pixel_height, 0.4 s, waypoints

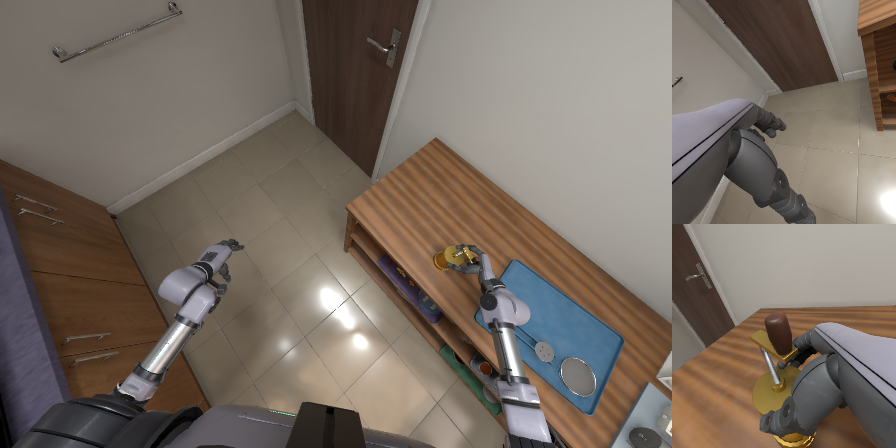R 428 785 184, -58 66 48, 63 -1 78, 61, tips 15 6 125, 23 79 125, 5 85 125, -12 41 59, -27 38 54. L -354 771 157, 0 100 0, -16 0 -99, 96, tips 15 12 123, 26 -105 124, 5 -106 125, -16 -106 122, -40 -102 103. Base. Camera 888, 0 93 36, 100 0 0

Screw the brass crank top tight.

R453257089499540500485t503545489i499481496m500477494r500501498l500501498 L232262117 B500500500
